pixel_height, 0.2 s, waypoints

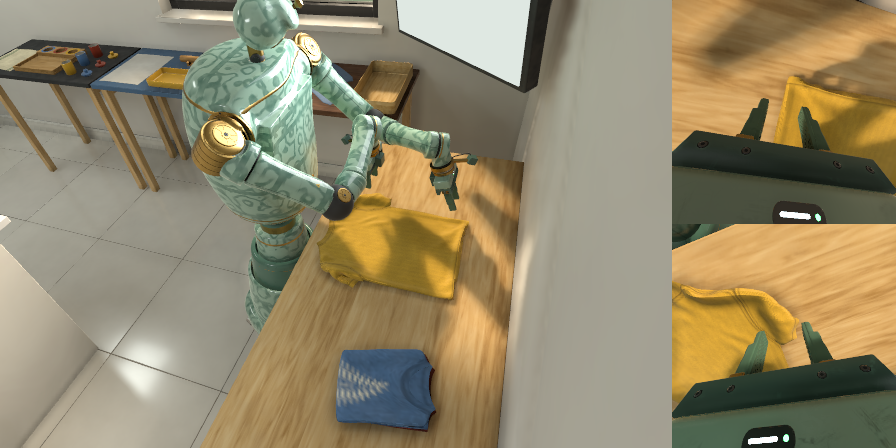R 38 917 1112, 4 99 11, 41 -12 90, 49. L 287 938 1000, 31 94 -12, -34 0 -94, 43. Base. Camera 1015, -6 71 70, 100 9 0

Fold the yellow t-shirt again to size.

R370178098500500500500 L453200077 B500500500
